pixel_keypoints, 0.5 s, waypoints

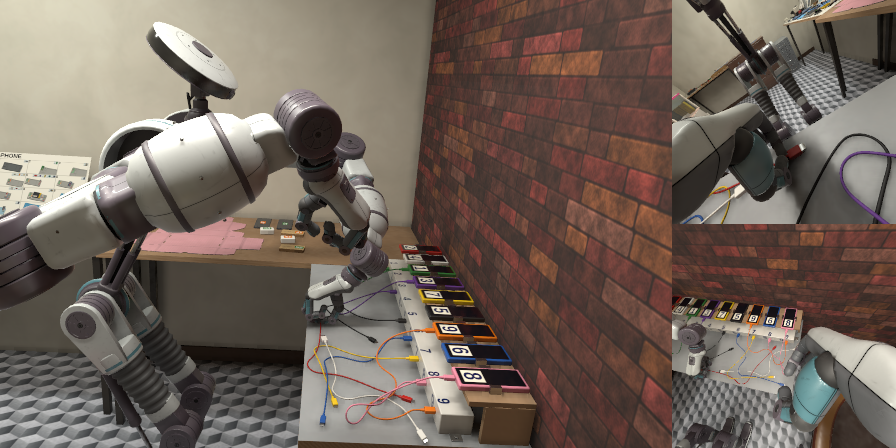R -26 30 921, -41 61 68, 87 47 10, 9, tips 24 37 133, 26 79 135, 8 54 93. L -46 292 1501, -10 96 28, 99 8 7, 0, tips 24 -49 134, 28 -66 135, 9 -54 86. Base. Camera 707, 6 -96 -28

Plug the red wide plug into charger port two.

R513460500t500499500i500500500m500500500 L487570526487626526480625526t504476485i505522485m500500494 B500500500
